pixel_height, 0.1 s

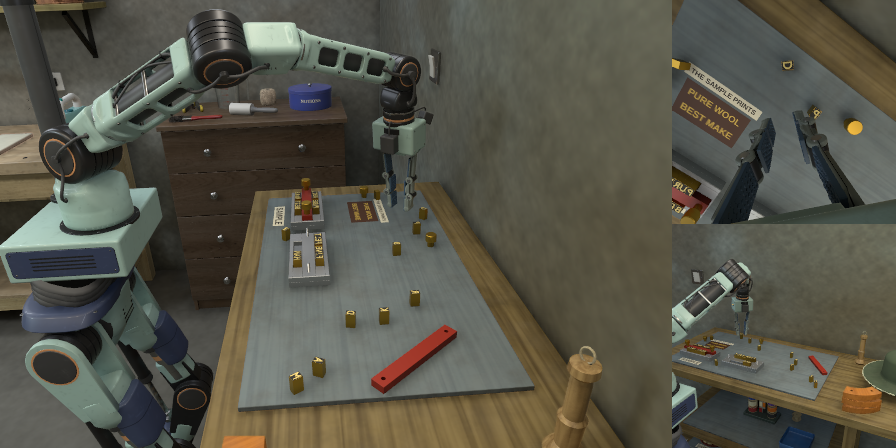R 130 434 1008, 5 99 9, 81 1 -58, 28. Base. Camera 517, -1 44 90, 100 3 0

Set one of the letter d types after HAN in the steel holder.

R415193079502514498500 B500500500
